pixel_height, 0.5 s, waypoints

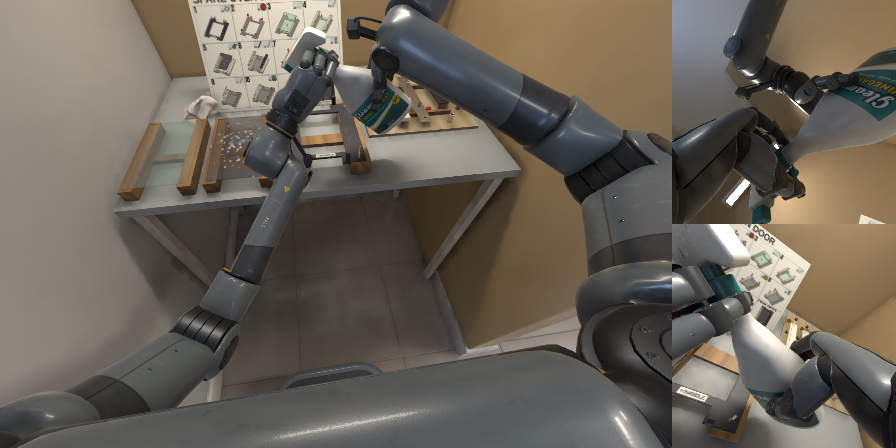R 85 303 558, -8 100 1, 1 0 100, 50, tips 17 13 124, 27 79 125, 6 79 124, -15 77 121. L -29 233 558, 19 -20 96, -59 76 27, 33, tips 17 -6 125, 25 -67 125, 6 -44 64, -13 -42 57. Base. Camera 443, 0 82 57, 100 0 0

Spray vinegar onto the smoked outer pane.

R374093144500501501486t504539489i498479496m500487497r500495499 L320061210500499502512t500511499i501487500m500500504r500501504 B500500500
